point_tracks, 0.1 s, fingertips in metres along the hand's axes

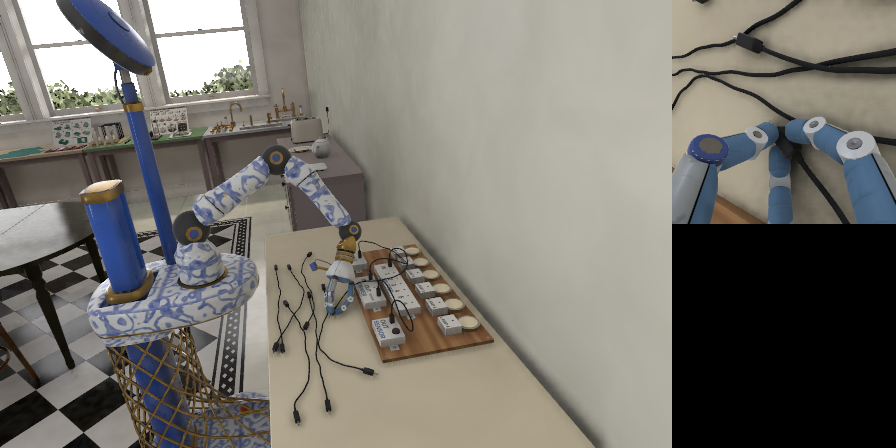R -7 261 1318, -21 94 -26, 39 32 86, 11, tips 0 -14 148, 13 2 146, -12 2 146. Base. Camera 750, -9 -92 -38
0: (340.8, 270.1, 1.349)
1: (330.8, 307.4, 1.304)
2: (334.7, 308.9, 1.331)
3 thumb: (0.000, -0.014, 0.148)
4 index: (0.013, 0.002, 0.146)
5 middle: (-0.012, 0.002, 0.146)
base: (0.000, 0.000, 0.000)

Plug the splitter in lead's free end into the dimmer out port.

0: (340.6, 271.9, 1.349)
1: (331.4, 309.5, 1.309)
2: (333.9, 310.5, 1.326)
3 thumb: (0.000, -0.004, 0.143)
4 index: (0.002, 0.001, 0.141)
5 middle: (0.000, 0.000, 0.141)
